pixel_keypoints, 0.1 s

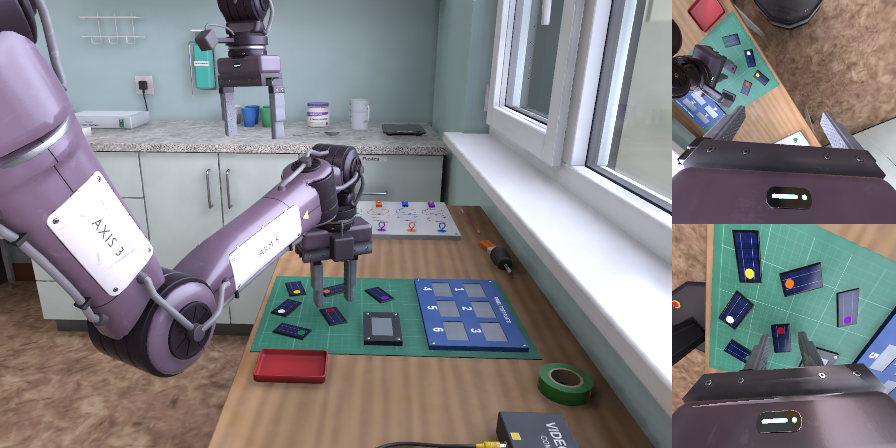R -4 114 830, 0 94 33, 94 -12 33, 41. L -142 -162 895, 3 96 27, -76 -15 63, 110. Camera 417, 0 -94 -33

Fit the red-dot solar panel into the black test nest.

R497514491478624492513615492 L412250499393357500443361500
